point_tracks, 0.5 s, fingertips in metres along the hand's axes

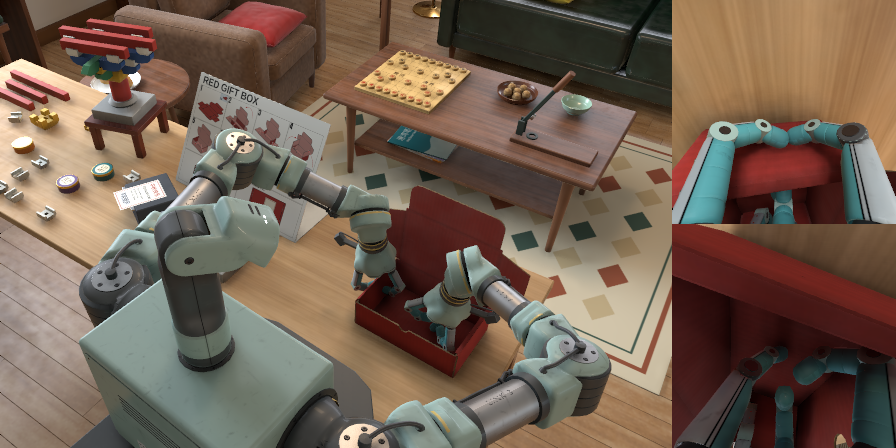R 205 217 1324, -14 56 81, -74 48 -46, 11, tips 0 -3 149, 16 10 108, -16 10 109. L 95 142 1397, 13 68 72, 11 -73 67, 9, tips 0 12 130, 7 0 126, -16 -10 133. Base. Camera 1806, 0 -74 -67
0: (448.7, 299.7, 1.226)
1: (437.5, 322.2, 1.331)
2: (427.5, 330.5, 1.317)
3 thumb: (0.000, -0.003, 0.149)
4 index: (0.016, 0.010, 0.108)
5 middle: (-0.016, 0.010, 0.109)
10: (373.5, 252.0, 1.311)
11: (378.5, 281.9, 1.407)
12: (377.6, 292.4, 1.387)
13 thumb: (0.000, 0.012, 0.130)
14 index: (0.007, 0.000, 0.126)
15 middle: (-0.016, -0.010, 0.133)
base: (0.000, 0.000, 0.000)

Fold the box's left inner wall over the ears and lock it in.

0: (443.1, 282.6, 1.177)
1: (436.6, 303.8, 1.285)
2: (425.7, 312.1, 1.274)
3 thumb: (0.000, 0.000, 0.147)
5 middle: (-0.016, 0.010, 0.108)
10: (373.9, 252.3, 1.310)
11: (378.6, 283.9, 1.403)
12: (378.0, 291.1, 1.390)
13 thumb: (0.000, 0.001, 0.122)
14 index: (-0.004, 0.002, 0.118)
15 middle: (0.007, 0.004, 0.113)
